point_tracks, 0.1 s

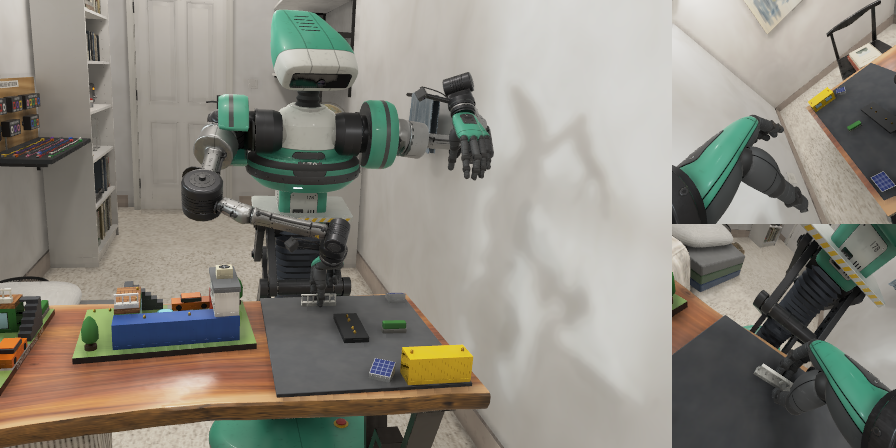R -43 187 1451, -6 97 25, -19 -26 95, 18, tips 15 30 124, 24 63 126, 6 64 126, -10 40 66, -21 39 60. L 297 -130 1387, -6 97 25, -18 -26 95, 96, tips 15 12 123, 21 -106 124, 4 -106 125, -13 -107 122, -28 -104 102. Base. Camera 1336, 5 -97 -25
0: (320.3, 252.1, 1.421)
1: (319.2, 300.6, 1.433)
2: (316.7, 294.8, 1.470)
3: (0.015, 0.030, 0.124)
4: (0.024, 0.063, 0.126)
5: (0.006, 0.064, 0.126)
6: (-0.010, 0.040, 0.066)
7: (-0.021, 0.039, 0.060)
10: (464.7, 118.0, 1.357)
11: (450.3, 164.8, 1.442)
12: (468.7, 172.8, 1.332)
13: (0.015, 0.012, 0.123)
14: (0.021, -0.106, 0.124)
15: (0.004, -0.106, 0.125)
16: (-0.013, -0.107, 0.122)
17: (-0.028, -0.104, 0.102)
base: (0.000, 0.000, 0.000)

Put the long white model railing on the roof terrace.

0: (320.3, 253.1, 1.421)
1: (319.3, 301.7, 1.433)
2: (316.7, 295.8, 1.470)
4: (0.024, 0.064, 0.126)
10: (464.6, 118.0, 1.357)
11: (450.2, 164.8, 1.442)
12: (468.6, 172.8, 1.332)
